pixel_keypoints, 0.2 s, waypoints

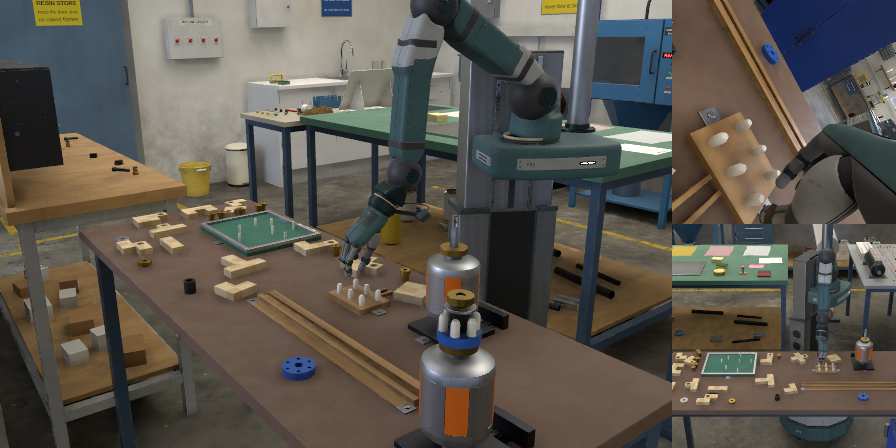R 44 100 1405, -16 87 46, -73 21 -65, 12, tips 15 28 124, 15 65 125, 6 44 74. Base. Camera 569, -2 -96 -29

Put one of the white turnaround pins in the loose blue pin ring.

R529503503525570504513576501t500500500i500500500m500500500 B500500500
